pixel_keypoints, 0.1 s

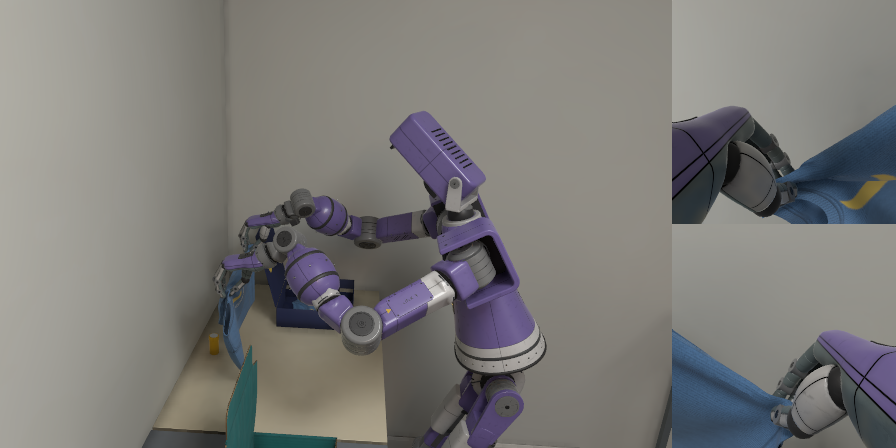R -269 76 1818, -36 88 32, -93 -35 -7, 0, tips 16 41 123, 21 57 125, 4 56 125, -12 51 122. L -281 175 1524, -36 88 31, 93 35 8, 2, tips 16 -41 123, 21 -58 125, 4 -58 125, -13 -54 122. Base. Camera 1008, 4 -95 -32

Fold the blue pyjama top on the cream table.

R425484500415535500411534500t500511496i499492497m499498499r500501500 L406539500395599500389597500t501492498i500507497m499502499r500500500 B500500500
